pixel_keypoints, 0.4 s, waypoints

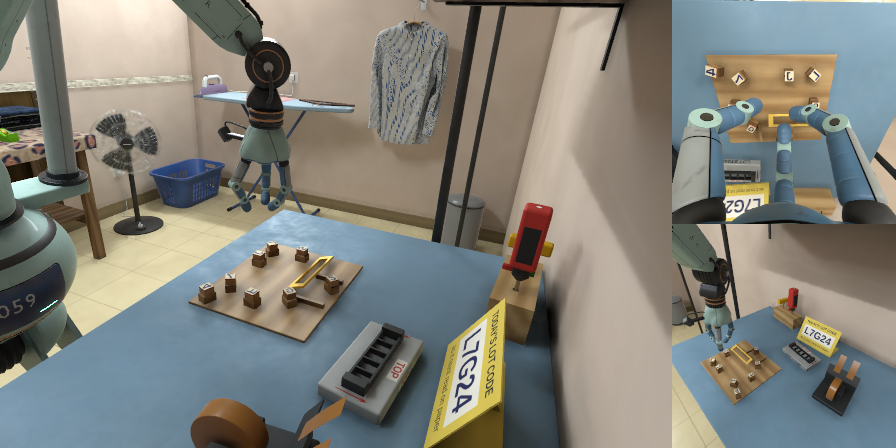R -138 -44 775, -10 87 47, 80 -21 56, 29, tips 0 -36 146, 13 8 147, -13 8 147. Base. Camera 442, 5 -91 -40

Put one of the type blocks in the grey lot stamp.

R443425644431502644451497633t500499501i500500500m500500500 B500500500
